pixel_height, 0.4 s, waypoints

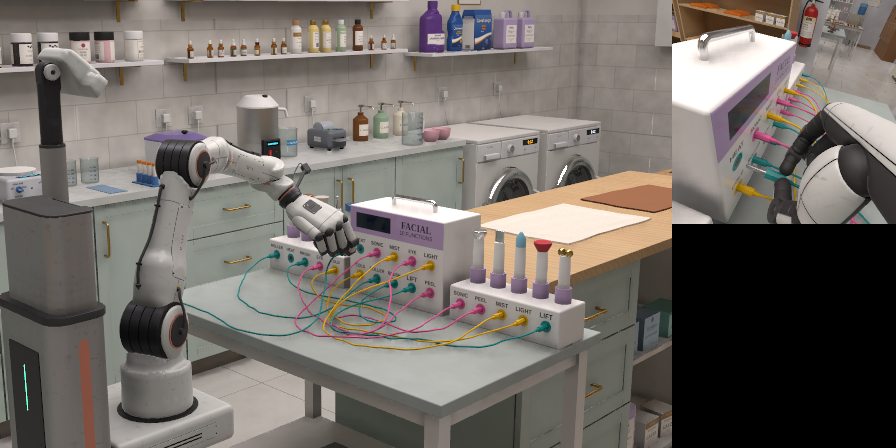R 16 627 2380, 34 90 27, 71 -6 -70, 0, tips 24 52 155, 26 79 157, 10 64 88, -14 61 79, -31 60 72. Base. Camera 746, 0 22 98, 100 0 0

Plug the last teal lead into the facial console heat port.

R342255119500500500501t501504498i501497498m500500501r500500501l501500500 B500500500
